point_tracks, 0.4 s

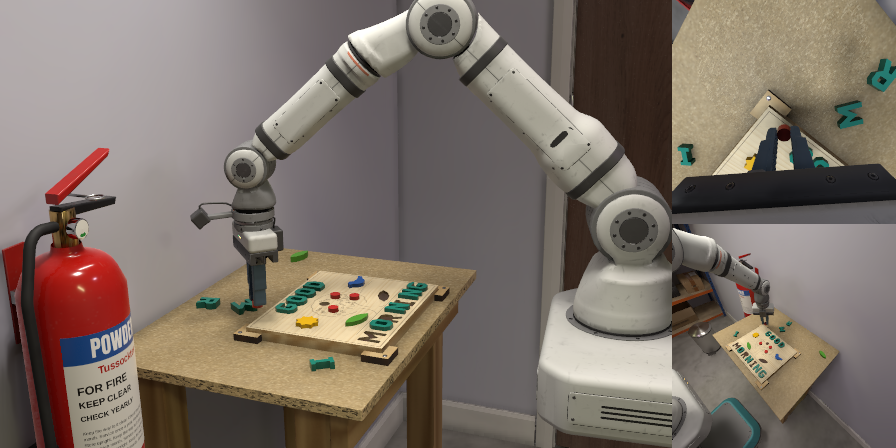R -131 119 1414, 2 96 29, -36 -26 90, 16. Base. Camera 579, -3 -96 -29
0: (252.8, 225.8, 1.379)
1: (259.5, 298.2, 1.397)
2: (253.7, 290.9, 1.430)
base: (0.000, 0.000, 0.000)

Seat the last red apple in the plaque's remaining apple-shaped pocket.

0: (305.8, 216.8, 1.427)
1: (310.5, 285.4, 1.453)
2: (306.6, 281.5, 1.471)
